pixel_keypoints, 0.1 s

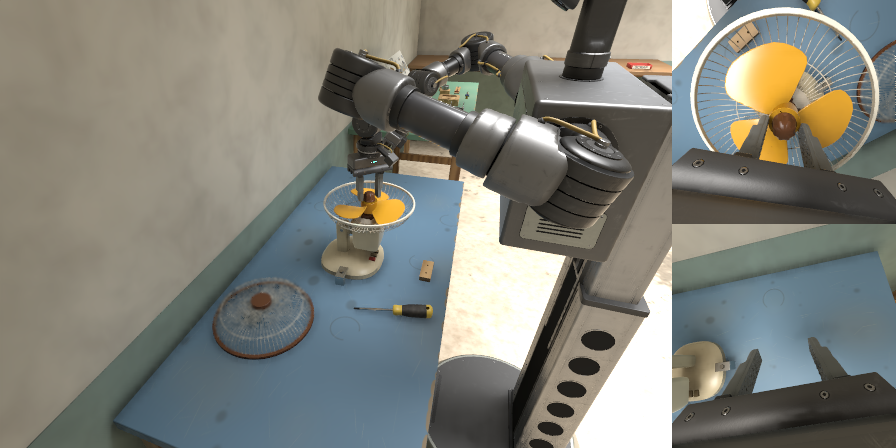R 148 -238 1298, -50 64 59, 28 -53 80, 66. L 92 -82 1018, 3 84 54, -93 22 -28, 42. Base. Camera 728, -3 -84 -55

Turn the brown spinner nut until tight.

R561359500 L533394500526457503538452497 B500500500
